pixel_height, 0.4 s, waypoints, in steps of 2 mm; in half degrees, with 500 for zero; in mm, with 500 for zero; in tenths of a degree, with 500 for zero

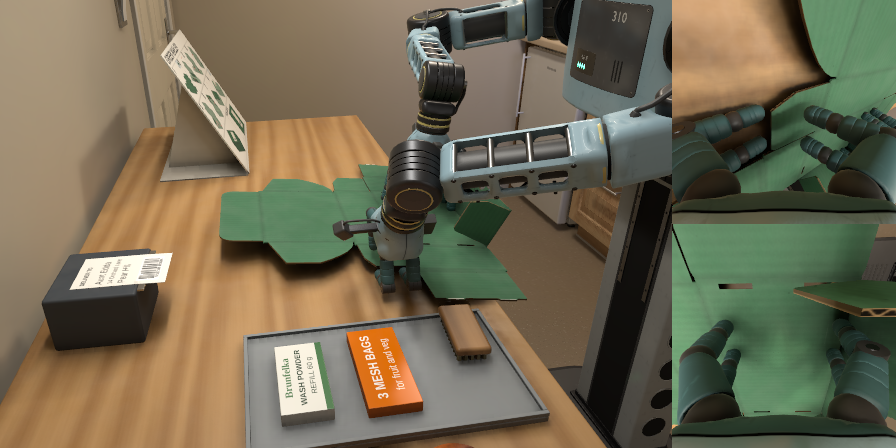R 149 424 966, -13 99 -2, 98 13 16, 103, tips 19 -60 131, 19 59 132, -19 59 132, -19 -60 132. L 70 429 735, -9 85 53, -14 -53 83, 33, tips 18 25 109, 19 -25 110, -19 -26 110, -19 25 110. Base. Camera 1322, -1 44 90, 100 2 0

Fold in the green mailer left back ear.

R417203444501500498501t500500500i500502499m500502499r500500500 L382250452500500500499t500500500i500500500m500501500r500500500 B500500500
